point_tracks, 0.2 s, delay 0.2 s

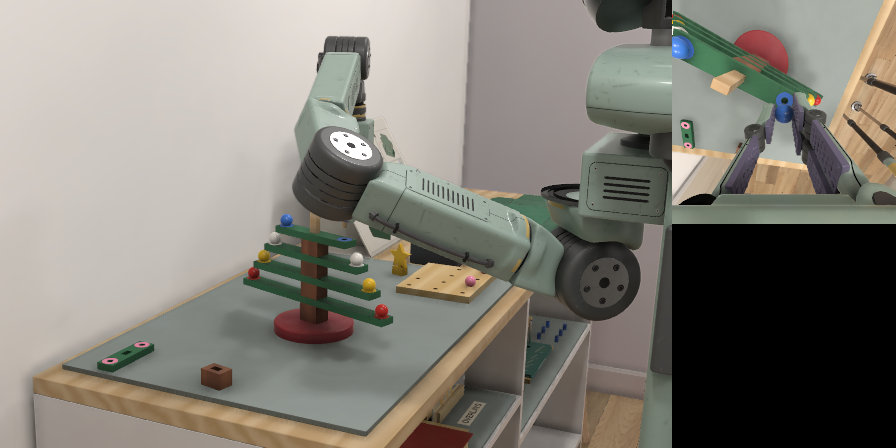R 14 -25 1580, -1 97 23, 97 7 -22, 19. Base. Camera 585, 2 -97 -24
0: (344.8, 135.5, 1.552)
1: (332.0, 207.1, 1.584)
2: (355.2, 208.6, 1.576)
base: (0.000, 0.000, 0.000)

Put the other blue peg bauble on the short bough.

0: (344.9, 141.0, 1.554)
1: (334.5, 212.6, 1.586)
2: (353.0, 213.9, 1.578)
